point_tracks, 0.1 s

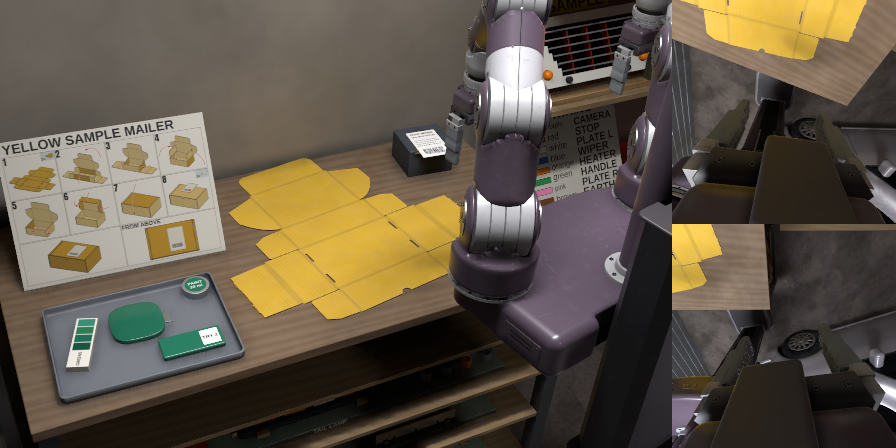R 600 -289 1779, -3 81 59, 82 -32 48, 94. L 256 -141 1644, -3 81 59, 82 -32 48, 94. Base. Camera 2050, 3 -80 -60
0: (647.2, 23.4, 1.708)
1: (614.1, 86.4, 1.751)
2: (651.3, 72.6, 1.806)
10: (480.7, 89.4, 1.573)
11: (494.9, 138.6, 1.671)
12: (449.4, 155.8, 1.617)
base: (0.000, 0.000, 0.000)

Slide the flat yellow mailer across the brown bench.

0: (648.8, 23.5, 1.704)
1: (615.5, 86.5, 1.748)
2: (652.8, 72.7, 1.802)
10: (481.9, 89.7, 1.569)
11: (496.0, 138.9, 1.668)
12: (450.4, 156.2, 1.613)
base: (0.016, -0.005, -0.018)
